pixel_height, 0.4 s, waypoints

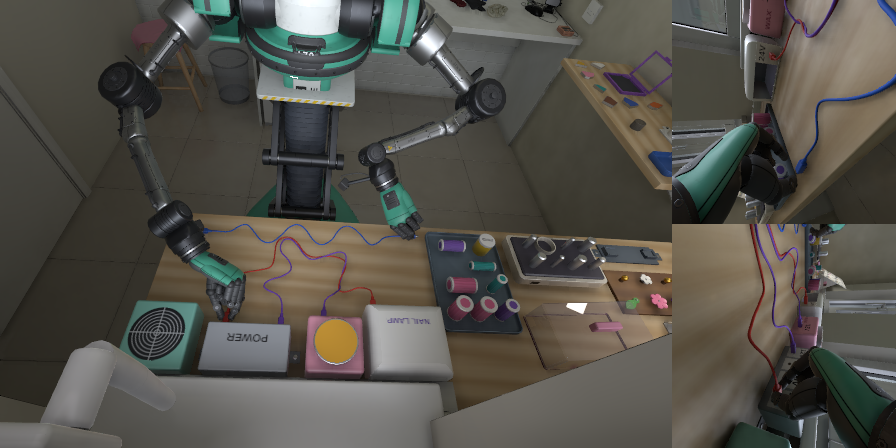R -163 689 261, 1 68 -74, 100 0 2, 0, tips 19 37 124, 16 57 125, 7 45 63, -11 43 56, -22 42 51. L 259 693 508, 67 75 2, -3 0 100, 13, tips 15 -27 124, 15 -67 125, 6 -44 74, -10 -40 66, -21 -39 60. Base. Camera 730, 8 80 59, 100 -9 0

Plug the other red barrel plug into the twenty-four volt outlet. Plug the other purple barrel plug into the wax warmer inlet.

R222317038494493499501t502533484i507469483m500500500r500500500l501499501 L408229036500500500499t500500500i500500500m500500500l501501499 B500500500
